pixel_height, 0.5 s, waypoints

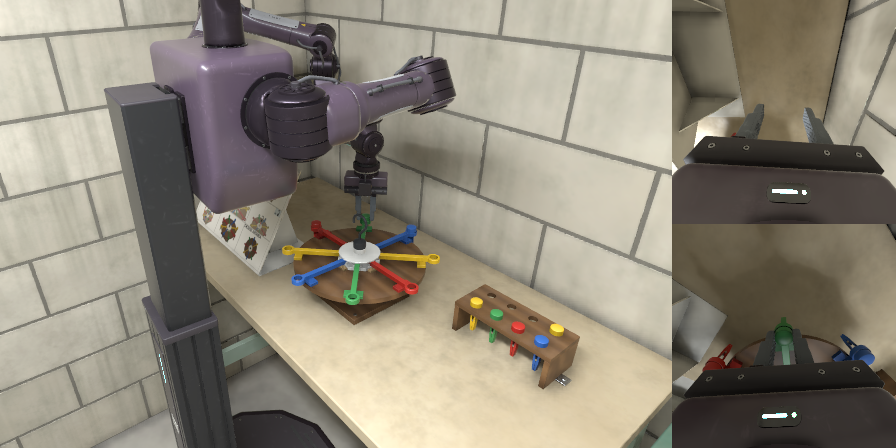R 74 611 1186, 0 100 0, 99 0 -13, 24. L -36 474 1435, 0 100 0, 84 0 55, 56. Base. Camera 743, 0 47 88, 100 1 0

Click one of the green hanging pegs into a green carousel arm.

R365212138500500500476 L324136271500500500500 B500500500
